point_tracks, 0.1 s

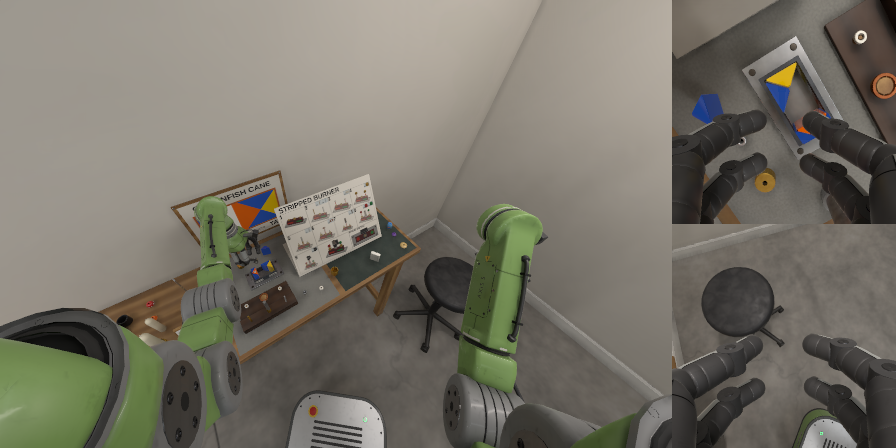R 435 127 595, 49 47 74, 29 71 -64, 28, tips 18 -23 147, 18 22 146, -18 23 146, -18 -23 146. L -321 125 858, 22 65 72, 0 74 -67, 25, tips 18 21 147, 18 -21 147, -18 -21 146, -18 21 147. Base. Camera 830, 0 -67 -75
0: (501.7, 254.4, 0.506)
1: (492.3, 263.5, 0.610)
2: (505.9, 278.8, 0.579)
3: (0.018, -0.023, 0.147)
4: (0.018, 0.022, 0.146)
5: (-0.018, 0.023, 0.146)
6: (-0.018, -0.023, 0.146)
10: (233.9, 236.6, 0.771)
11: (249.7, 260.8, 0.842)
12: (252.6, 250.8, 0.873)
13: (0.018, 0.021, 0.147)
14: (0.018, -0.021, 0.147)
15: (-0.018, -0.021, 0.146)
16: (-0.018, 0.021, 0.147)
base: (0.000, 0.000, 0.000)

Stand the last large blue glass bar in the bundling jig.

0: (501.5, 254.4, 0.506)
1: (492.0, 263.4, 0.610)
2: (505.9, 279.0, 0.579)
5: (-0.018, 0.023, 0.147)
10: (230.9, 232.4, 0.785)
11: (250.8, 254.0, 0.861)
12: (251.0, 244.7, 0.891)
13: (0.018, 0.020, 0.147)
